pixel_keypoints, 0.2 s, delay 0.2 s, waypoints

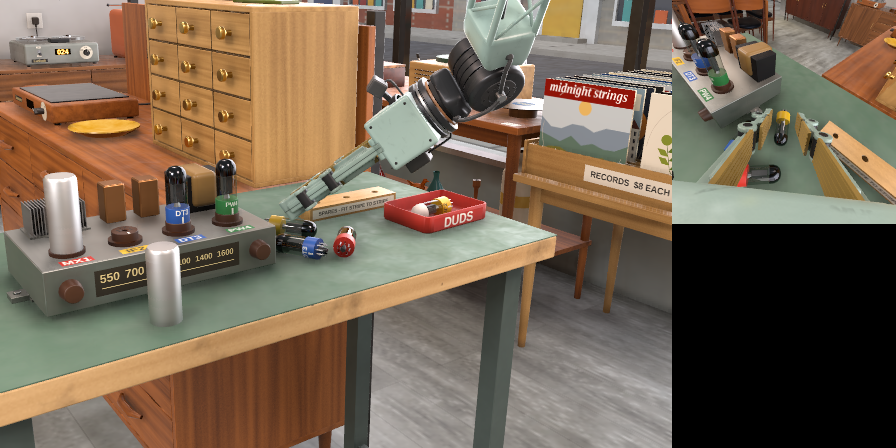R -52 -40 1165, -77 51 37, 24 -30 92, 48. Camera 393, 2 -95 -31

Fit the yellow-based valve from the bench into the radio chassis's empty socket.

R527413504462484504473467504
